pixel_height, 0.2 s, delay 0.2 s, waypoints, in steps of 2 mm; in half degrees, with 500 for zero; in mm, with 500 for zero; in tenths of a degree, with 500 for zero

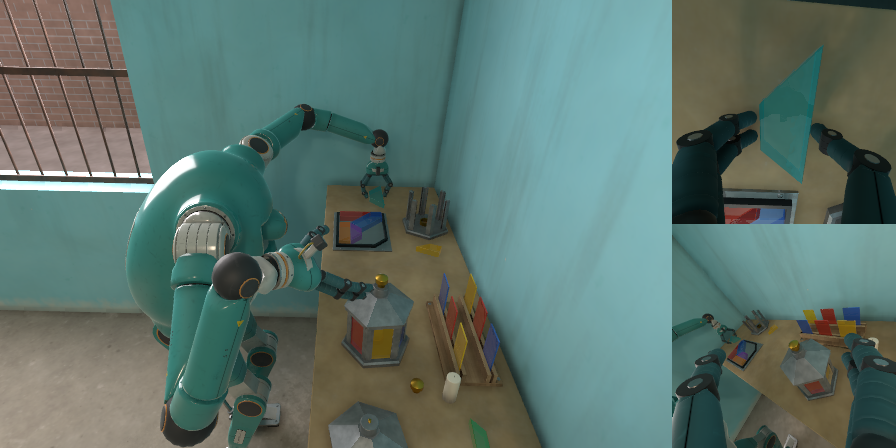R 20 470 628, 68 34 65, 51 41 -76, 126, tips 0 -75 146, 12 74 147, -12 74 147. L 177 782 1502, 1 100 -1, 100 -1 0, 58, tips 0 38 145, 12 -38 147, -12 -37 147. Base. Camera 1627, 1 53 85, 100 -2 0

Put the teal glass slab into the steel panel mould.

R341259578500499500500 L375193423499498501477t500479496i500517498m500516498 B500500500
